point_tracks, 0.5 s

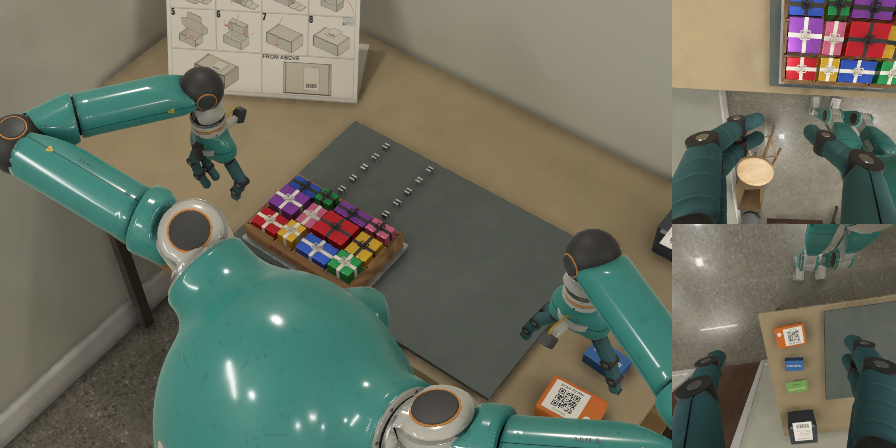R 343 191 1557, 6 64 77, -72 -51 48, 126, tips 0 -75 146, 12 74 147, -12 74 147. L -201 -69 1904, 6 63 77, 77 46 -44, 43, tips 0 31 145, 12 -30 147, -12 -30 147. Base. Camera 1620, -6 -64 -77
0: (581.1, 306.8, 1.465)
1: (613.5, 383.8, 1.522)
2: (530.9, 326.4, 1.592)
3: (0.000, -0.075, 0.146)
4: (0.012, 0.074, 0.147)
5: (-0.012, 0.074, 0.147)
10: (211.4, 137.1, 1.812)
11: (234.6, 191.9, 1.891)
12: (208.7, 176.1, 1.918)
13: (0.000, 0.031, 0.145)
14: (0.012, -0.030, 0.147)
15: (-0.012, -0.030, 0.147)
base: (0.000, 0.000, 0.000)

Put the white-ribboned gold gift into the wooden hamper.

done
